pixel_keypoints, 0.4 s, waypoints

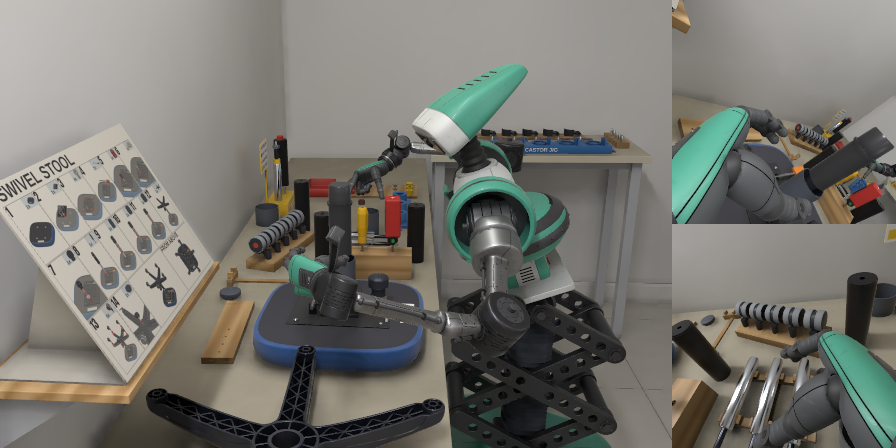R 86 -86 2183, -11 86 -50, -98 -1 20, 94, tips 15 -9 124, 23 98 127, 6 102 126, -10 40 66, -21 39 60. L -28 66 1411, 33 -17 93, 94 9 -32, 76, tips 15 -1 125, 23 -92 125, 7 -92 125, -10 -40 66, -21 -39 60. Base. Camera 777, -2 -95 -32

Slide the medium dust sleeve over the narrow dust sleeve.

R543418555550465556520461561t500500501i501505499m500501500r500500500l501500500 L462569500507552501464544499t500500500m500500500r500501500l500500499
